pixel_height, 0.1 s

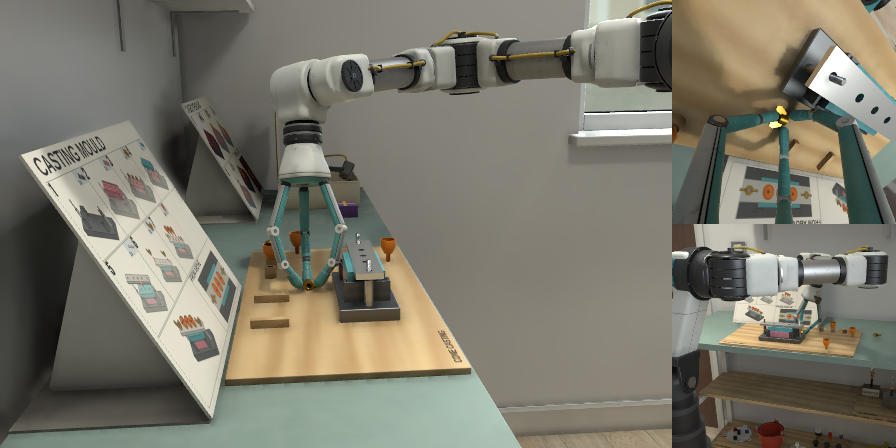R -49 309 1002, 2 96 -29, 9 -29 -95, 19, tips 0 -16 199, 14 8 199, -14 8 200. Base. Camera 334, 0 22 98, 100 2 0

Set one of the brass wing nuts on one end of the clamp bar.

R307280023500500500492t500504501i496498501m505497500 B500500500
